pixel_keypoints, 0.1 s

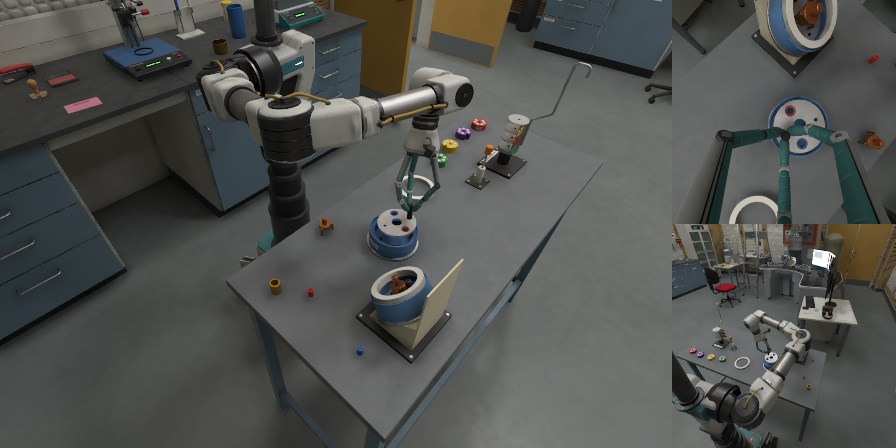R 193 -45 953, -6 88 47, -87 -28 42, 9, tips 0 -10 199, 10 6 199, -10 6 199. Base. Camera 767, 0 -70 -71

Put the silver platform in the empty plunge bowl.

R581412504577479509569475505t500508497i485492493m513492495 B500500500
